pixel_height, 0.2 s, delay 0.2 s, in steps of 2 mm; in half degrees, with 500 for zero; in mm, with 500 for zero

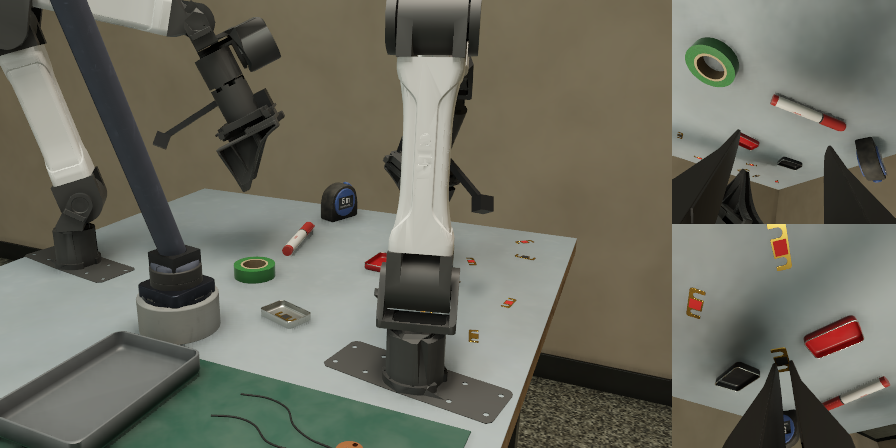R 136 314 951, -25 91 32, -78 1 -62, 11. L -142 249 1004, 44 90 -2, 0 2 100, 75. Camera 1173, 0 31 95, 100 0 0

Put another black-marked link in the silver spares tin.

R372243428493493493497 L246178462
